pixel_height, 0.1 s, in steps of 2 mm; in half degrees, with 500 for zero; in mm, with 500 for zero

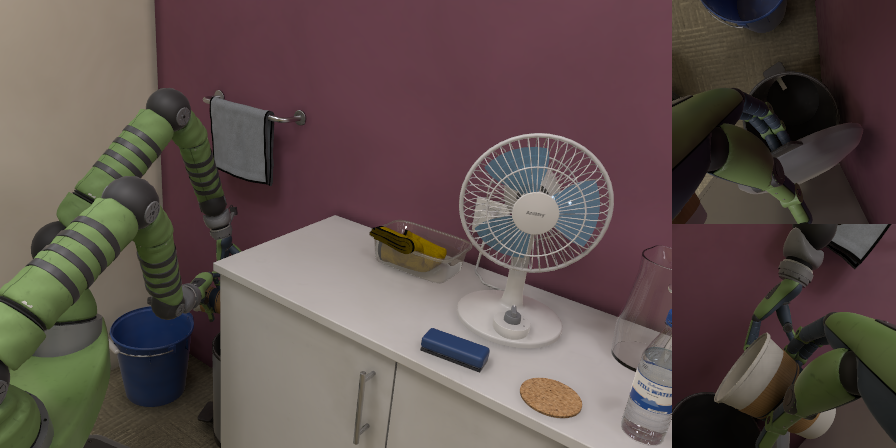R -272 859 1467, 30 79 54, 20 -61 77, 70, tips 14 -3 145, 23 82 144, 6 81 144. L -191 850 1625, 79 58 -19, 56 -81 -14, 71, tips 15 2 145, 23 -84 144, 6 -84 144. Camera 1429, 3 38 93, 100 -7 0

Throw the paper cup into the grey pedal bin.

R224306267504503499485t500509502i499490499m500496499 L270267307500492499498t500500500i500502500m500502500
